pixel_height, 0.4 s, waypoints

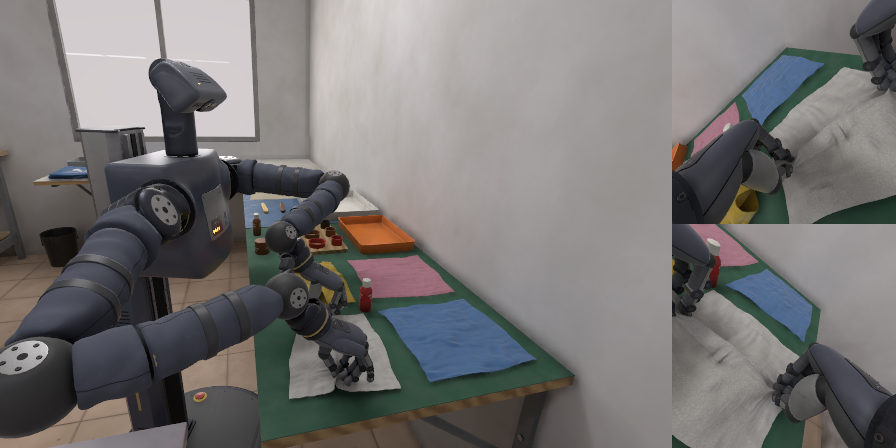R 28 483 546, 2 100 5, 96 -3 29, 0, tips 16 32 123, 21 44 123, 4 42 123, -12 47 122, -27 84 110. L -7 485 732, 2 100 -4, -100 2 -6, 0, tips 14 -39 122, 22 -48 125, 4 -56 121, -13 -47 121, -28 -79 109. Base. Camera 522, 1 33 95, 100 -3 0

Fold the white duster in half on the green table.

R343362054499500499500t505537482i497480488m501493495r500500500l500501500 L326308054500501500500t507465480i496525486m500499500r500500500l501502500 B500500500
